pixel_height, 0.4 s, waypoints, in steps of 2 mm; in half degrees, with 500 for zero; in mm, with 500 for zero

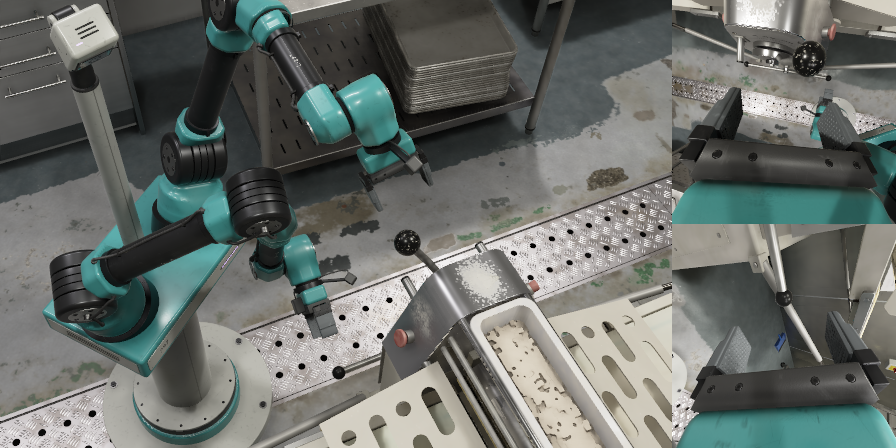R 8 1656 915, 35 50 -79, 20 -87 -46, 94. L 146 1167 945, 38 88 -29, -89 25 -39, 94. Camera 2481, 2 80 59, 100 -2 0

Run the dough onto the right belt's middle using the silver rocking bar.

done
